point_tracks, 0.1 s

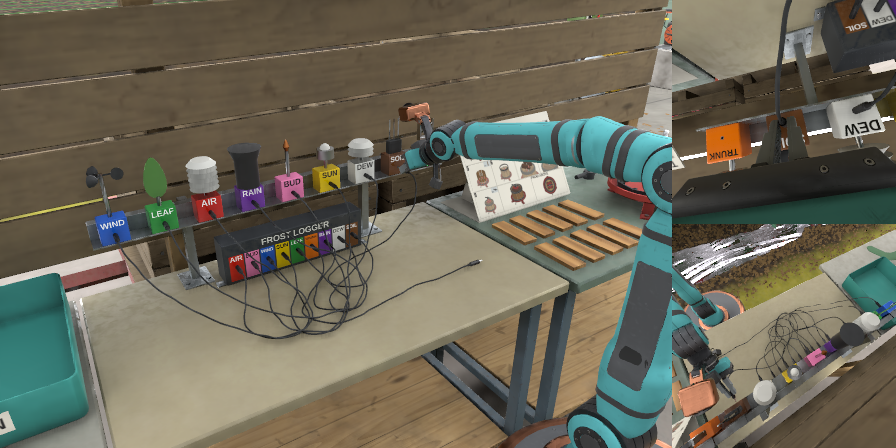R 199 -158 1522, -38 21 90, -87 24 -43, 10. Camera 768, -4 -90 -44
0: (428.0, 153.4, 1.414)
1: (409.7, 166.3, 1.528)
2: (400.9, 168.4, 1.515)

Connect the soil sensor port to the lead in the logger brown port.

0: (425.3, 152.3, 1.424)
1: (405.8, 165.5, 1.536)
2: (400.0, 166.9, 1.527)
